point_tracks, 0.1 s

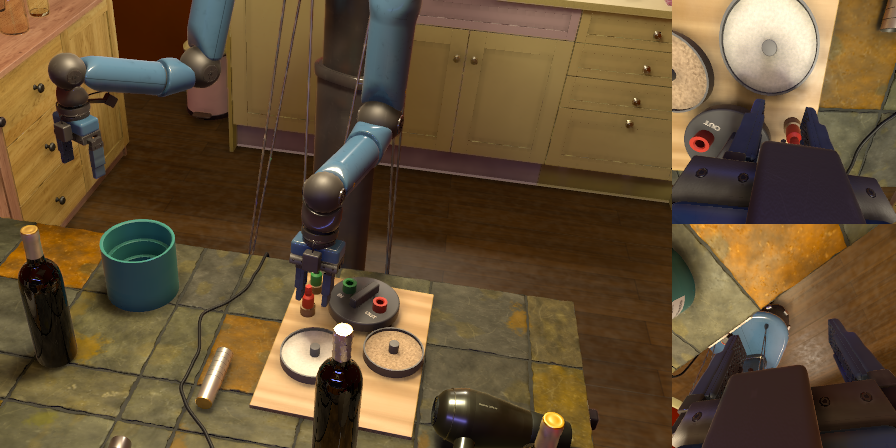R -568 -135 1672, -5 81 58, -82 -36 44, 94. L -45 139 1456, -10 88 46, -95 -22 22, 42. Base. Camera 1072, 5 -81 -58
0: (73.9, 114.9, 1.603)
1: (99.3, 171.3, 1.647)
2: (65.0, 154.7, 1.697)
10: (317.8, 240.7, 1.401)
11: (297.4, 290.4, 1.463)
12: (327.3, 298.1, 1.449)
base: (0.000, 0.000, 0.000)

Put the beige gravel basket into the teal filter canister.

0: (73.8, 115.0, 1.603)
1: (99.2, 171.4, 1.647)
2: (65.0, 154.8, 1.697)
10: (342.3, 250.3, 1.396)
11: (321.4, 301.5, 1.454)
12: (352.6, 307.0, 1.446)
